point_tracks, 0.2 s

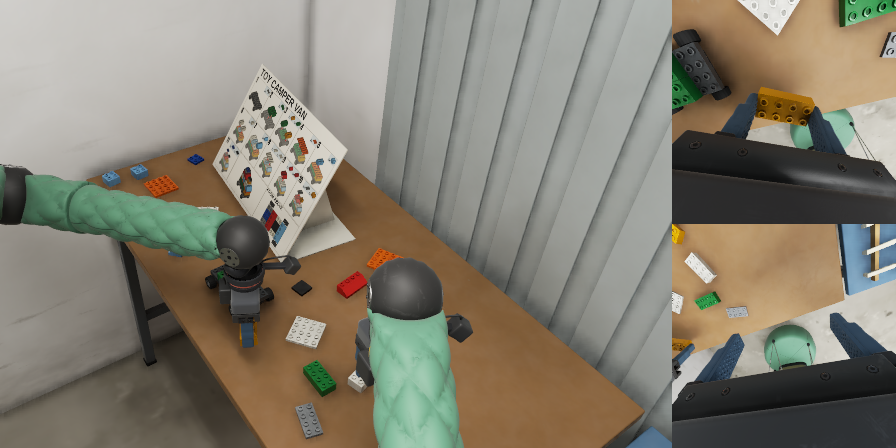R 67 240 861, -5 76 65, 46 59 -66, 110. L -163 188 1173, -5 76 65, 12 65 -75, 62. Base. Camera 993, 5 -76 -65
0: (394.4, 343.8, 0.783)
1: (360.9, 364.7, 0.903)
2: (410.2, 439.4, 0.818)
10: (244.0, 279.1, 1.095)
11: (247.0, 342.4, 1.142)
12: (246.5, 308.1, 1.204)
base: (0.000, 0.000, 0.000)

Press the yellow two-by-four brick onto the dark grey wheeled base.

0: (394.1, 343.2, 0.784)
1: (360.7, 364.3, 0.904)
2: (409.9, 438.9, 0.818)
10: (236.7, 251.6, 1.129)
11: (233.8, 311.8, 1.179)
12: (245.7, 284.5, 1.234)
